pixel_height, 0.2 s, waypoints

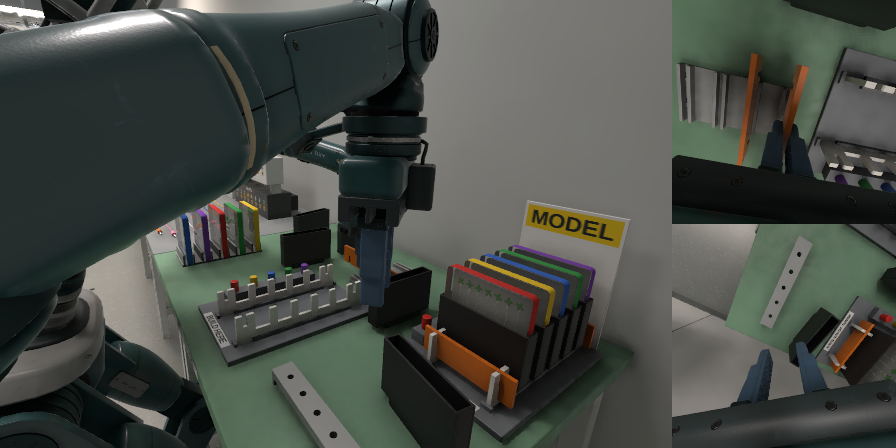R 40 145 296, 0 100 0, 29 0 96, 30. L 66 295 707, 0 100 -1, -83 0 -55, 5. Base. Camera 358, 0 28 96, 100 -1 0

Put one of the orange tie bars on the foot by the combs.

R375282213 L357249094500500500495 B500500500
